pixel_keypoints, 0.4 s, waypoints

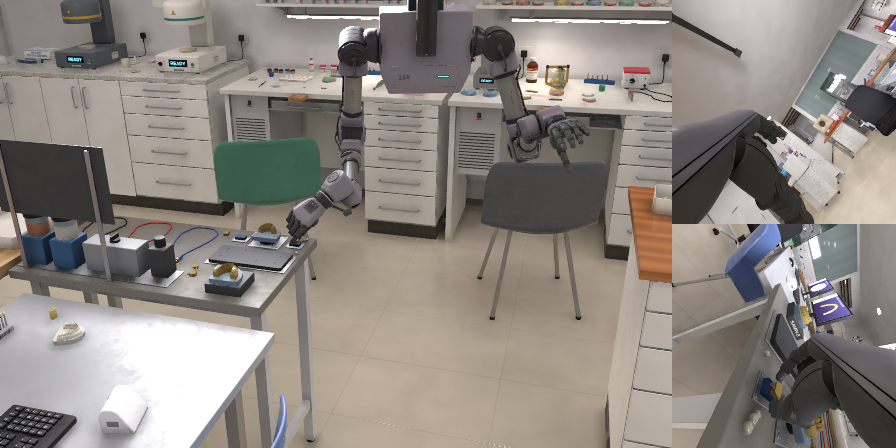R -130 46 2216, -51 70 50, -49 23 -84, 14, tips 15 26 124, 22 67 126, 5 43 74, -11 40 66, -27 37 59. L 594 -170 1782, 16 85 -51, 30 45 84, 96, tips 15 12 123, 26 -105 124, 5 -106 125, -16 -106 122, -40 -102 103. Base. Camera 958, -3 -91 -40

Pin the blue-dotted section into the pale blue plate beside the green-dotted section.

R490501502463520502457523498t500500500i500500500m500500499r500500500l500500500 L715346500730417500729381500i500500500m500500500 B500500500
